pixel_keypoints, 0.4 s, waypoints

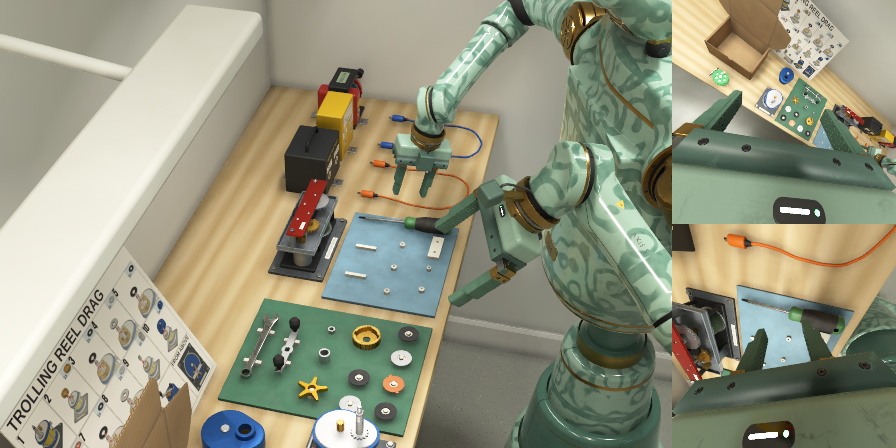R 156 -73 2144, -21 78 59, 97 9 23, 48. L 153 47 1338, -66 51 55, -8 -78 62, 110. Base. Camera 1396, -1 -78 -63

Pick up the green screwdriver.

R602378508580460493600451508 L685482500 B500500500
